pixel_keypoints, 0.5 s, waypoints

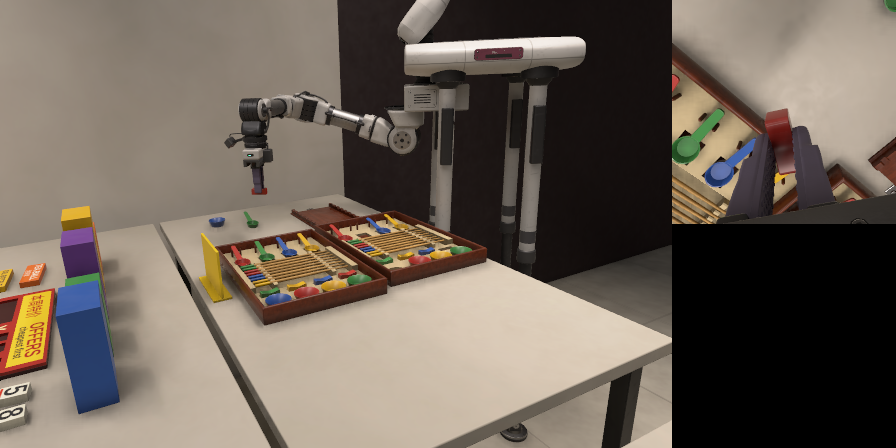R -225 -106 1446, 4 95 30, 13 -31 94, 15. Base. Camera 492, -4 -95 -30

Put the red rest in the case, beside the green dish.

R487398467489462470490459465 B500500500
